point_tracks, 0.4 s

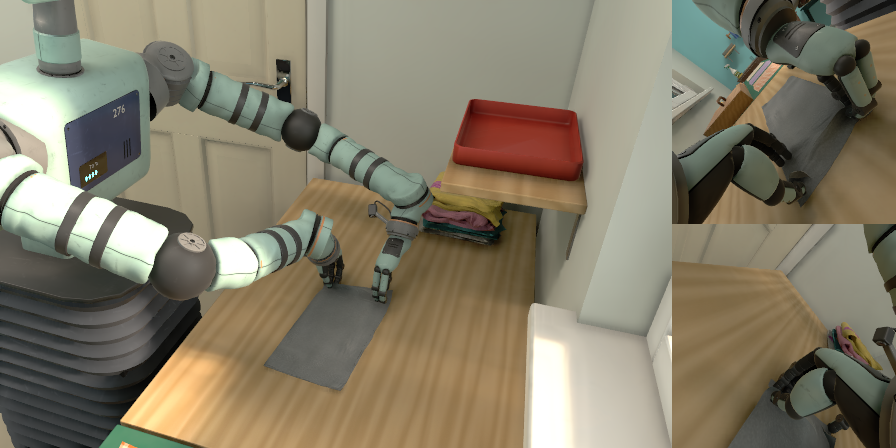R -11 122 1168, 4 87 50, 38 -48 79, 0, tips 13 36 102, 17 47 104, 3 46 104. L 95 136 1137, -4 88 48, 36 -43 82, 31, tips 13 -18 105, 18 -61 105, 3 -62 105. Base. Camera 723, 2 -85 -52
0: (326.7, 232.3, 1.108)
1: (327.6, 284.5, 1.160)
2: (331.4, 279.2, 1.176)
3: (0.013, 0.036, 0.102)
4: (0.017, 0.047, 0.104)
5: (0.003, 0.046, 0.104)
10: (387.2, 238.9, 1.079)
11: (385.7, 283.6, 1.158)
12: (378.2, 297.0, 1.116)
13: (0.013, -0.018, 0.105)
14: (0.018, -0.061, 0.105)
15: (0.003, -0.062, 0.105)
base: (0.000, 0.000, 0.000)

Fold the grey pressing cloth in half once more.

0: (326.8, 233.1, 1.109)
1: (327.7, 285.4, 1.161)
2: (331.5, 280.0, 1.176)
3: (0.015, 0.048, 0.097)
4: (0.017, 0.038, 0.100)
5: (0.004, 0.043, 0.103)
10: (387.3, 243.8, 1.083)
11: (385.8, 287.9, 1.161)
12: (378.3, 301.4, 1.120)
15: (0.003, -0.061, 0.105)
